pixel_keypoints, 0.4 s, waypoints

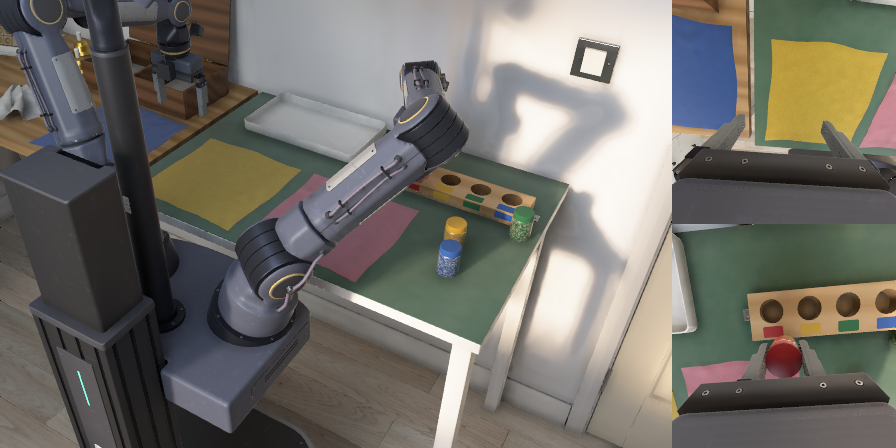R 192 -146 1507, 11 63 77, 86 32 -39, 43. L -351 -276 1546, -2 79 61, 87 32 -38, 110. Base. Camera 912, 2 -79 -61

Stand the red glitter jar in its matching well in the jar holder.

R590319535580373532601383534 L340245500 B500500500
